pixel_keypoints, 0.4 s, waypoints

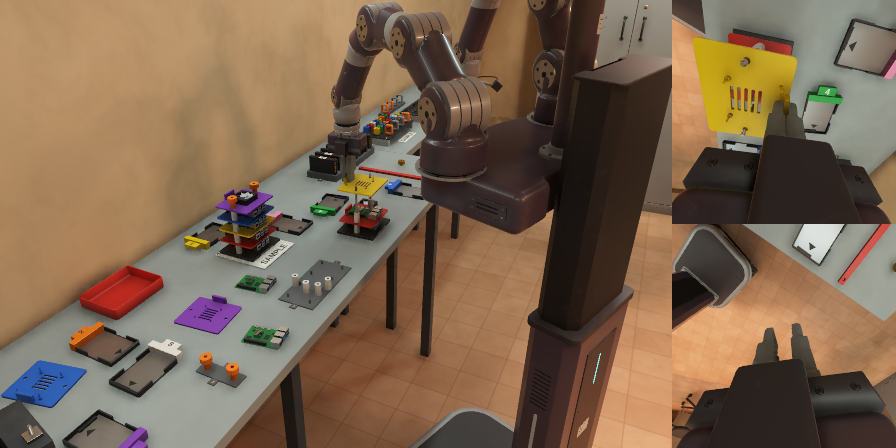R 358 -259 1599, 3 88 47, -21 -45 87, 21. L 33 -130 1531, 3 88 48, -89 -19 41, 5. Base. Camera 1604, -4 -88 -47

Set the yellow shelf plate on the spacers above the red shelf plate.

R627301500 L511391516509452514514453516 B500500500
